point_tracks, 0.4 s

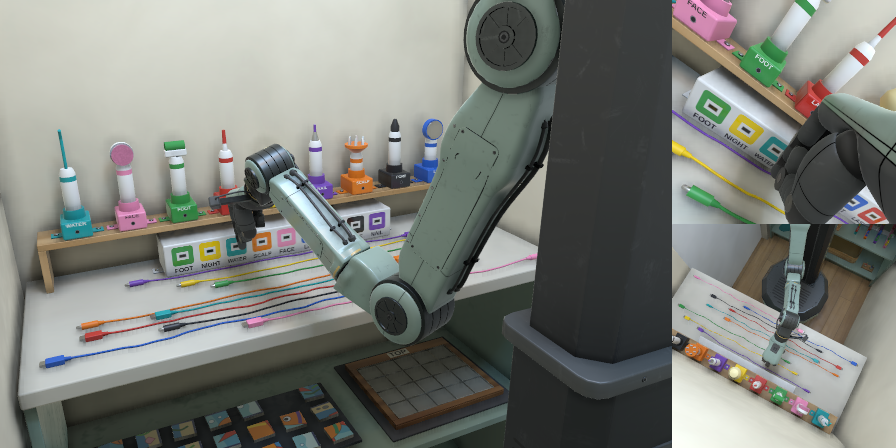R -191 38 1225, -5 84 54, -38 -51 77, 0, tips 28 53 97, 23 57 149, 8 52 90, -14 48 80. Base. Camera 533, -2 -94 -35
0: (241.3, 191.2, 1.160)
1: (244.4, 244.1, 1.217)
2: (241.8, 238.9, 1.232)
3: (0.028, 0.053, 0.097)
4: (0.023, 0.057, 0.149)
5: (0.008, 0.052, 0.090)
6: (-0.014, 0.048, 0.080)
base: (0.000, 0.000, 0.000)

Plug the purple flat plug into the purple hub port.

0: (210.6, 201.6, 1.109)
1: (212.4, 252.3, 1.178)
2: (209.9, 245.8, 1.191)
4: (0.024, 0.057, 0.149)
6: (-0.014, 0.048, 0.079)
